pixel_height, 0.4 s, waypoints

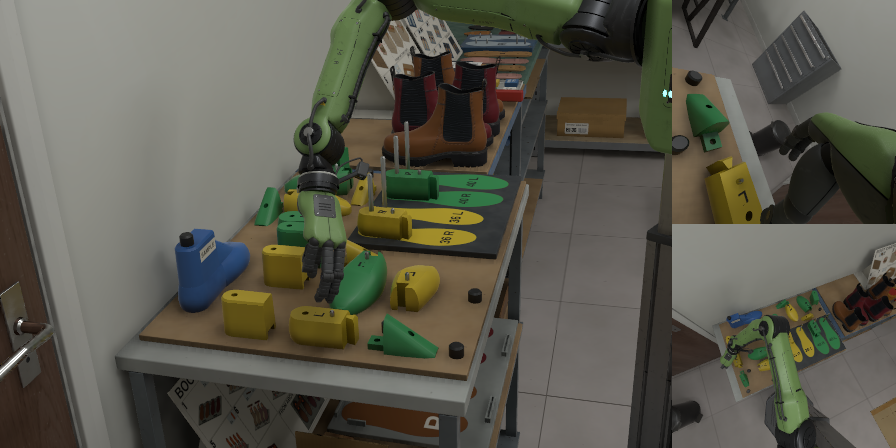R -68 618 1166, -27 96 -8, 25 -1 -97, 68, tips 15 5 124, 24 88 126, 7 88 125, -10 40 66. Base. Camera 746, -3 41 91, 100 7 0

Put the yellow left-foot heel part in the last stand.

R327291104501553489498t500501500i500499500m500499500r500500500 B500500500
